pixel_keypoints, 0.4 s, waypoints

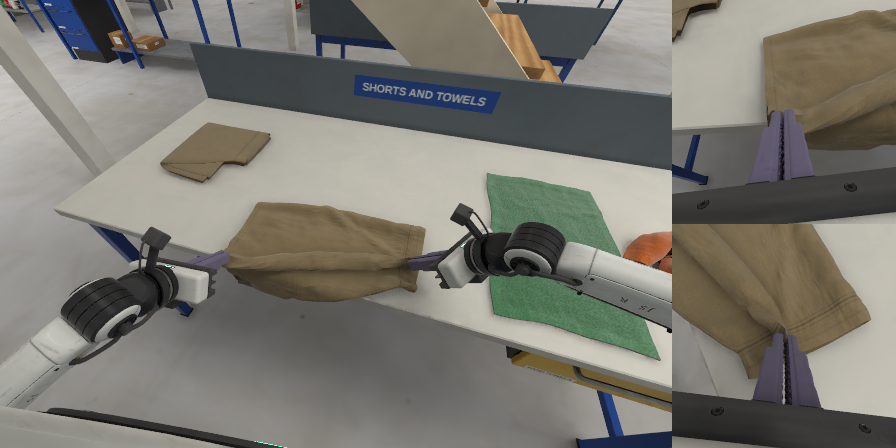R 181 89 616, -36 20 91, 77 -48 42, 4. L -251 74 597, 16 -13 98, 98 16 -14, 3. Base. Head 9 49. Camera 1367, 0 -66 -75

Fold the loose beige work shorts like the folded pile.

R618559507575565510580560505 L347599522388568518382567516 B500500500
